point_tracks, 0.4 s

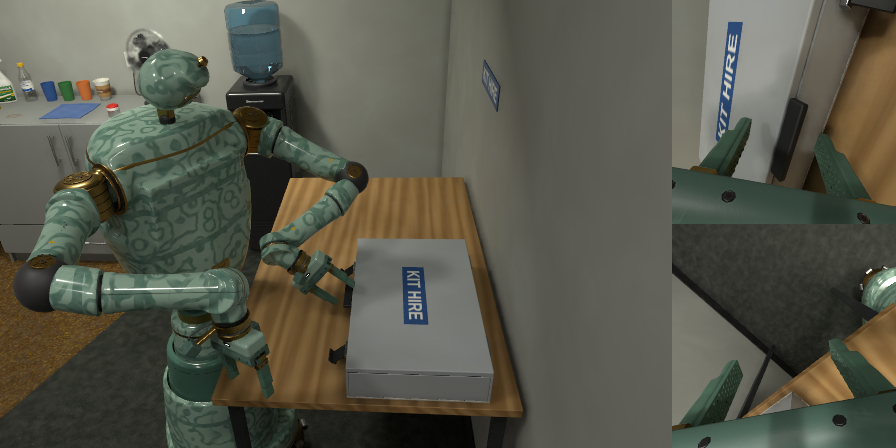R -165 301 1033, 16 89 44, -77 -17 62, 90. L 15 177 1414, 80 55 24, -59 67 45, 66. Base. Camera 997, -5 -86 -52
0: (233.8, 329.7, 0.981)
1: (268.7, 390.0, 0.999)
2: (230.4, 370.0, 1.067)
10: (303.4, 266.3, 1.386)
11: (331.0, 300.4, 1.434)
12: (350.5, 280.4, 1.395)
base: (0.000, 0.000, 0.000)

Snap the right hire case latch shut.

0: (233.9, 329.9, 0.981)
1: (268.8, 390.2, 0.999)
2: (230.5, 370.2, 1.067)
10: (292.9, 277.1, 1.345)
11: (321.2, 313.7, 1.396)
12: (344.9, 286.5, 1.345)
